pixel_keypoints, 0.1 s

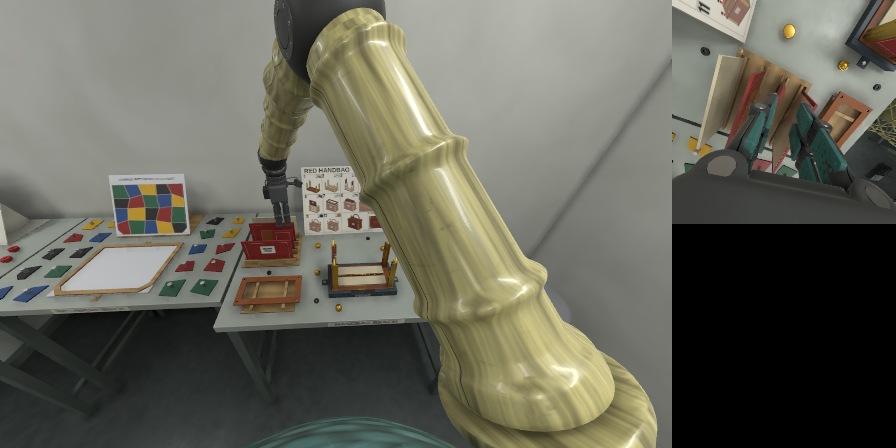R -192 -17 814, 1 83 56, 22 55 -81, 27. Base. Camera 649, 0 -80 -60

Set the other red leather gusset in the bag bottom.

R439448525445487522443498523 B500500500
